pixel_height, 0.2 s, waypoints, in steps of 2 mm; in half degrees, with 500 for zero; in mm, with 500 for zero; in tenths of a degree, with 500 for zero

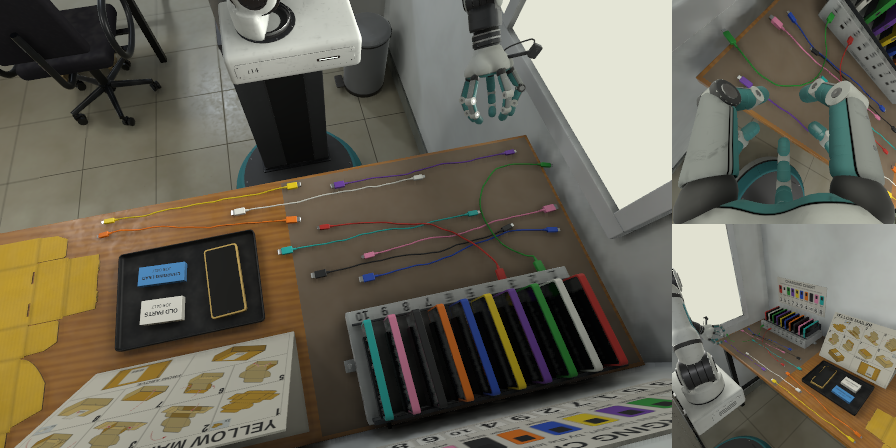R 364 668 569, 21 68 -70, -97 23 -7, 67, tips 0 -41 147, 40 -13 147, 24 34 147, -25 33 147, -40 -13 147. Base. Camera 1599, -2 92 39, 100 2 0

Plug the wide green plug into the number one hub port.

R491113466505482500499t500501500i500500500m500499500r500500500l500500500 B500500500
